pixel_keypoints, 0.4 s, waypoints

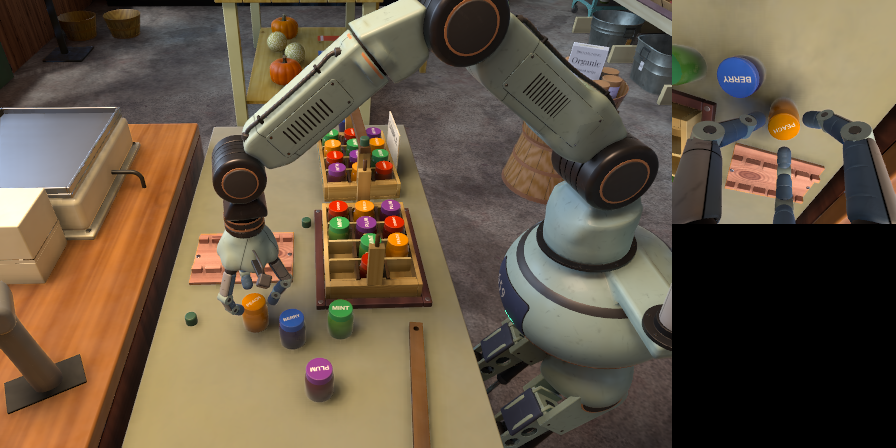R -140 121 874, -2 78 62, -99 -9 8, 49, tips 0 -32 146, 28 16 146, -29 17 147. Base. Camera 715, 1 -78 -63

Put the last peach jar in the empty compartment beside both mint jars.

R413539517437620516400615515t500500500i500500500m500500500 B500500500
